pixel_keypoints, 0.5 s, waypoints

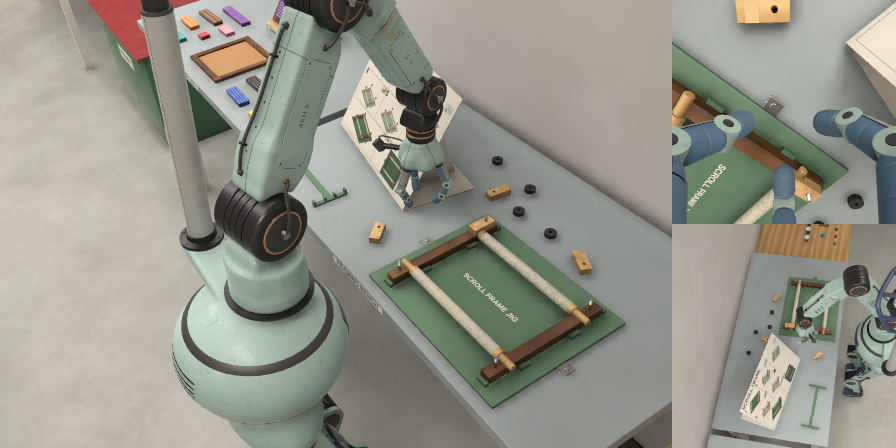R 182 -64 1442, 8 76 65, 77 -46 45, 50, tips 0 -33 147, 28 17 146, -28 17 147. Base. Camera 1047, -10 -74 -66

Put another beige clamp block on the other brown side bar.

R547408524535473538564473509t500500500i500500500m500500500 B500500500
